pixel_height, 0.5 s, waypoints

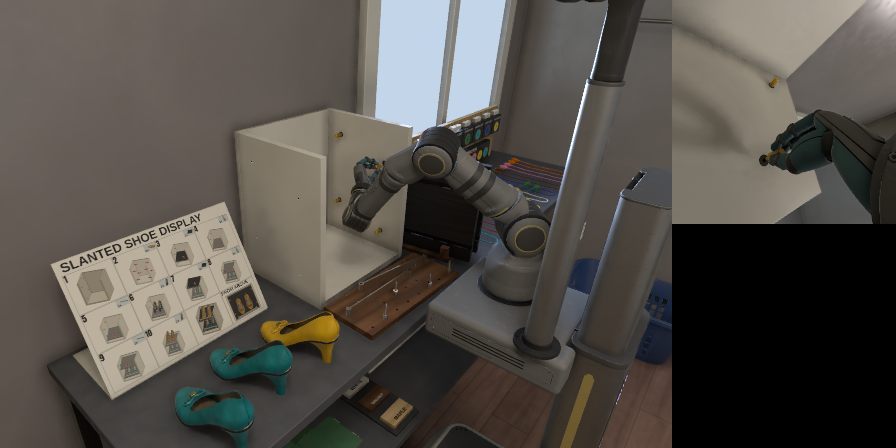R 124 479 1308, 66 0 75, -53 -71 47, 3, tips 13 32 105, 20 46 105, 6 49 105. Base. Camera 773, 1 45 89, 100 -2 0

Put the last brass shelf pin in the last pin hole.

R378165297502501499497t501515495i499496499m499491495 B500500500
